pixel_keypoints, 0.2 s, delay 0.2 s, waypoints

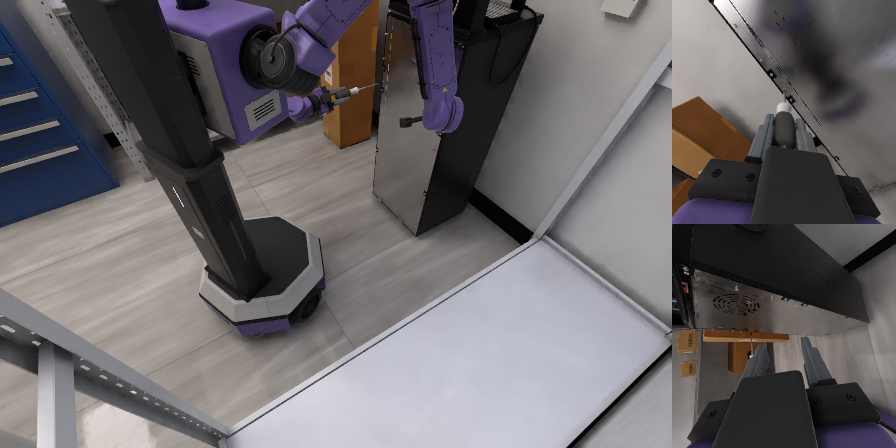R 293 -317 927, 24 -31 92, 41 89 19, 47. L 31 -518 1288, 86 -40 31, 36 92 18, 29. Base. Camera 1312, -3 -65 -76

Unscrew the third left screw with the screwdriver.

R602334500596318500604351500 L482318500509312499506299500 B500500500
